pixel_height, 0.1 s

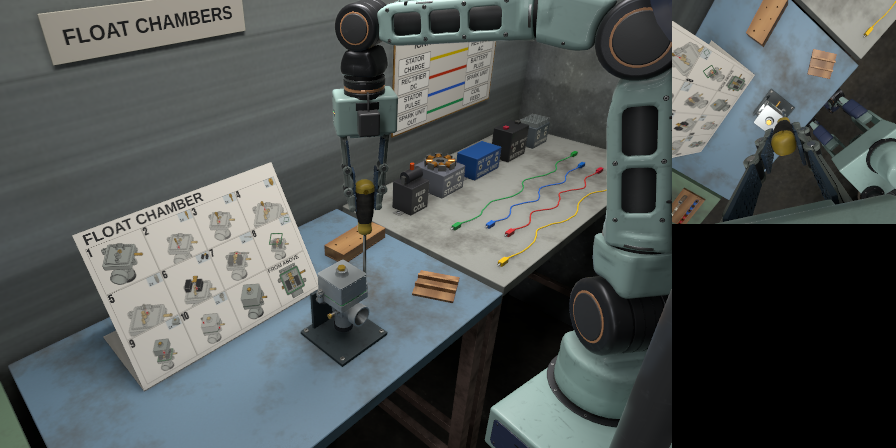R 38 415 776, 0 100 -1, 99 0 11, 31. Base. Camera 719, -1 52 86, 100 3 0

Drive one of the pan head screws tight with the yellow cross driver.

R364196304500443500491
